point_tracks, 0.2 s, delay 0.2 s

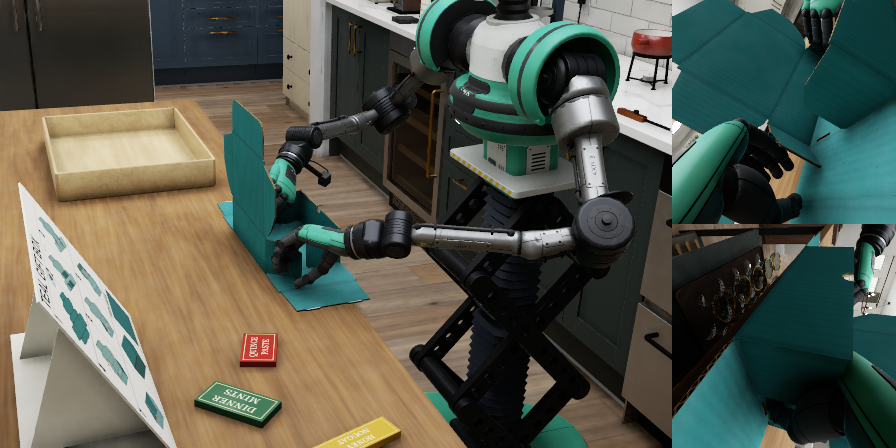R -169 -8 1770, -74 67 0, 35 38 -86, 0, tips 15 40 124, 21 52 126, 4 52 125, -12 50 121, -27 50 109. L -77 89 1524, -61 73 30, 65 68 -34, 24, tips 15 -27 124, 21 -66 125, 4 -66 125, -12 -67 121, -28 -69 109. Base. Camera 1552, 2 -92 -39
0: (296.5, 180.3, 1.770)
1: (252.4, 217.2, 1.779)
2: (255.0, 220.8, 1.761)
3: (0.015, 0.040, 0.124)
4: (0.021, 0.052, 0.126)
5: (0.004, 0.052, 0.125)
6: (-0.012, 0.050, 0.121)
7: (-0.027, 0.050, 0.109)
10: (332.9, 223.7, 1.488)
11: (299.8, 281.4, 1.517)
12: (284.3, 264.2, 1.532)
13: (0.015, -0.027, 0.124)
14: (0.021, -0.066, 0.125)
15: (0.004, -0.066, 0.125)
16: (-0.012, -0.067, 0.121)
17: (-0.028, -0.069, 0.109)
base: (0.000, 0.000, 0.000)

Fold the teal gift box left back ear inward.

0: (296.5, 182.2, 1.773)
1: (252.0, 218.7, 1.780)
2: (254.6, 222.3, 1.763)
3: (0.017, 0.071, 0.108)
4: (0.019, 0.027, 0.113)
5: (0.004, 0.050, 0.124)
6: (-0.012, 0.047, 0.119)
7: (-0.027, 0.049, 0.109)
10: (337.7, 208.9, 1.551)
11: (307.8, 268.8, 1.552)
12: (292.6, 255.3, 1.576)
